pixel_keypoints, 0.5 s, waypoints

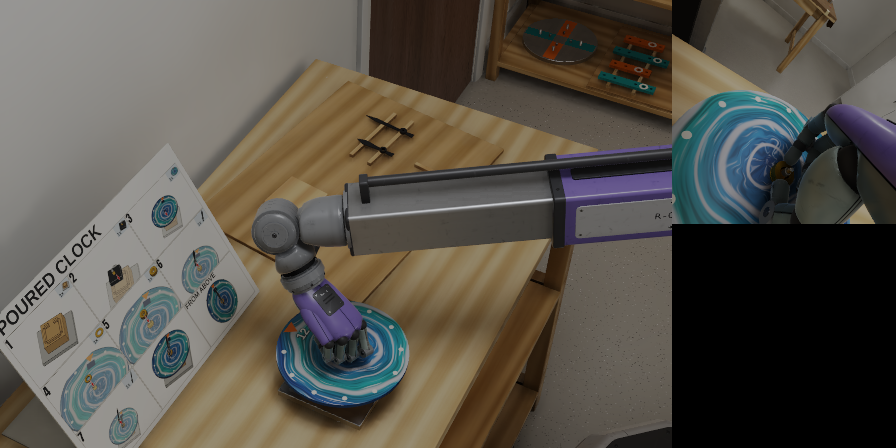R 7 191 1657, -2 71 70, 75 47 -46, 4, tips 18 32 105, 18 64 105, 6 37 87, -9 31 78, -18 32 70. Base. Camera 1369, 1 -71 -70

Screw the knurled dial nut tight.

R504609501502681501506695500t501509494i502490494m500497495r500499495l502499495 B500500500
